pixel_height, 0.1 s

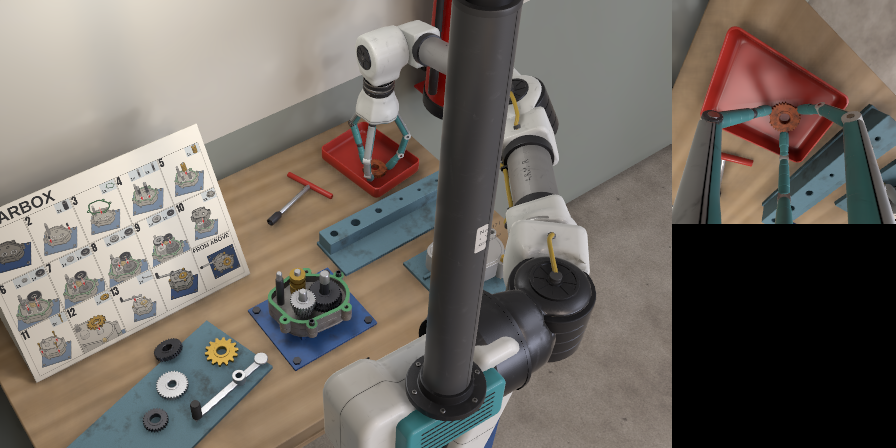R 90 1325 1375, 0 100 0, 68 0 -73, 44, tips 0 -28 200, 26 15 200, -24 14 200. Base. Camera 1342, 1 74 68, 100 -1 0

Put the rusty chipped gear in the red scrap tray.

R373166016500500500503t500498500i502501500m498501500 B500500500
